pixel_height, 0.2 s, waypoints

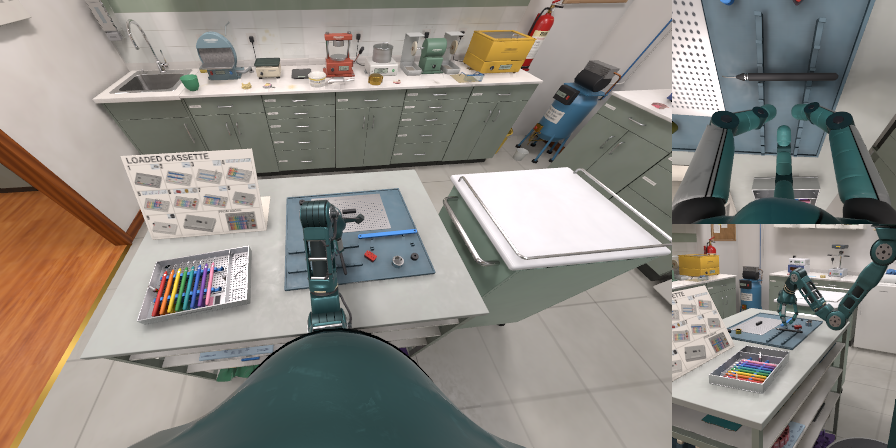R -20 610 399, 0 100 0, -32 0 -95, 22, tips 0 -20 152, 17 10 153, -17 10 153. Base. Camera 694, 0 78 63, 100 0 0

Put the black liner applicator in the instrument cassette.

R339246072500500500499t500501499i500500500m499500500
